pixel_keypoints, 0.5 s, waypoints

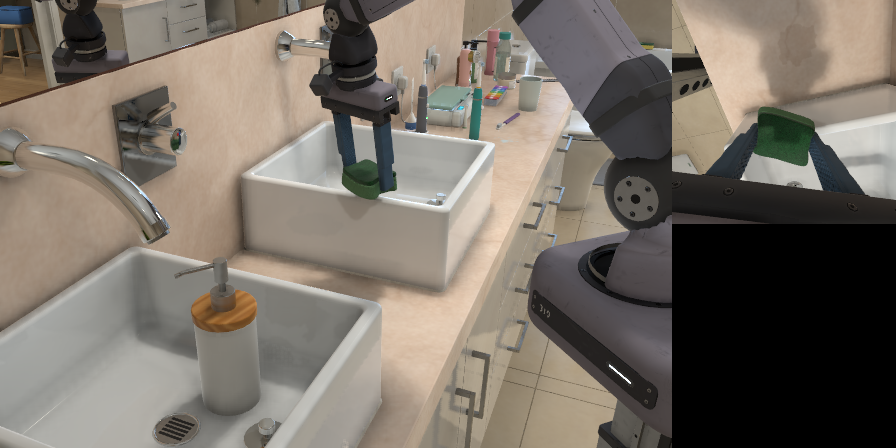R 54 -82 1124, 13 83 54, -70 -31 65, 72. Camera 1473, -1 -90 -44

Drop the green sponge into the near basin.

R533317536558423532527403533
